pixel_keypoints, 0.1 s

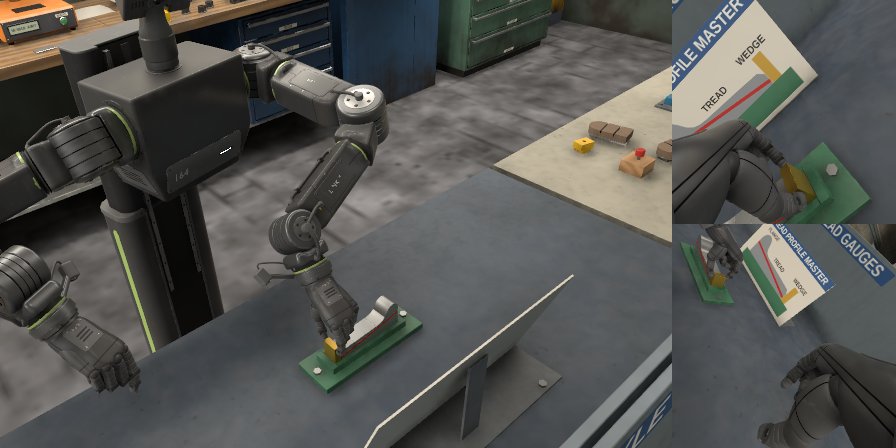R -311 223 851, 5 81 58, 94 16 -31, 27, tips 13 12 105, 12 67 106, 5 37 62, -8 34 55, -18 33 50. L -6 203 1015, 5 82 57, -64 -41 65, 16, tips 13 -19 104, 12 -58 106, 6 -37 56, -8 -35 50, -18 -34 46. Base. Camera 806, -5 -82 -57

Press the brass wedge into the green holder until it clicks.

R257641500267725501296738499t500500500i500500500m500500499r500500500l500500500 L491595499491670494499681504t500494499i501506499m500500500r500500499l500500500 B500500500
